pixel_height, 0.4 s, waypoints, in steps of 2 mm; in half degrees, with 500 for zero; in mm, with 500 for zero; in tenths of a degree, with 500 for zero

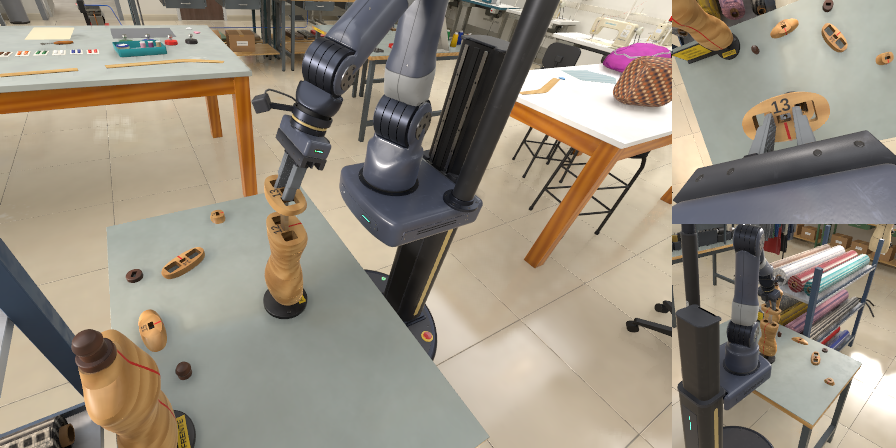R -63 365 521, -30 94 -16, -48 0 88, 27. Base. Camera 1448, 6 65 76, 100 -9 0

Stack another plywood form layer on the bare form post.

R284191537500500500473 B500500500
